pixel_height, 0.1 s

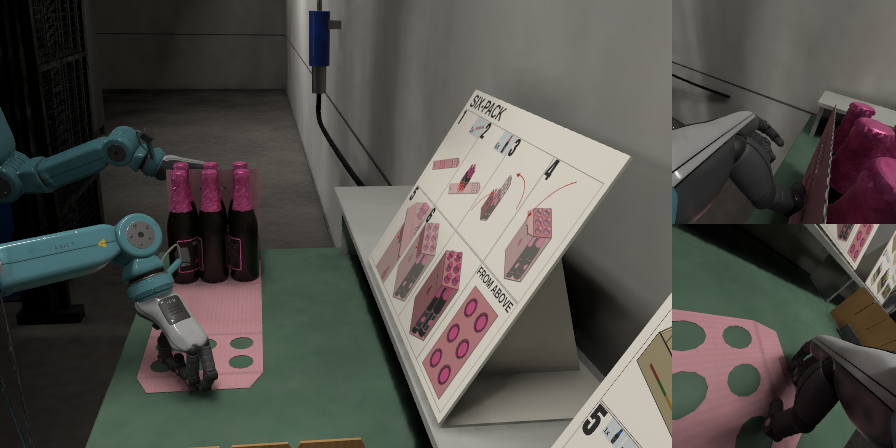R -212 540 835, -6 100 6, 72 8 -68, 30, tips 16 16 107, 16 78 107, 6 43 74. L -252 412 1332, 62 61 -49, -62 0 -78, 41, tips 14 -10 118, 15 -87 121, 6 -43 74. Base. Camera 540, 0 33 94, 100 -2 0

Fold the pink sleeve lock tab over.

R185382000500500500499t500500500i500500500m500500500 L213198129500500500501t500501499i500500499m500500500 B500500500
